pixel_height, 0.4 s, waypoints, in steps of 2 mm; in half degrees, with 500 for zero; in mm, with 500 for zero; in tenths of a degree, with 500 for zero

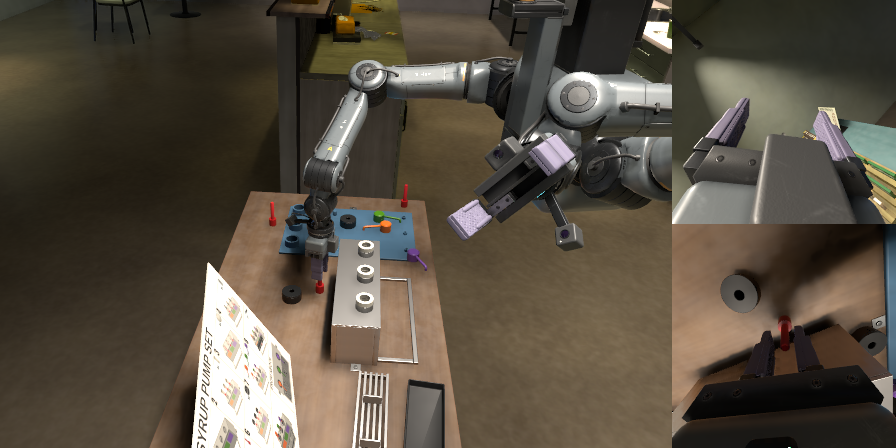R -17 898 1202, 0 100 0, 32 0 95, 30. L 168 258 476, -52 -22 -82, -58 80 16, 94. Base. Camera 1748, 2 53 85, 100 -3 0

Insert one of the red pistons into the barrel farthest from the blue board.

R319270425500500500481 L500193745 B500500500
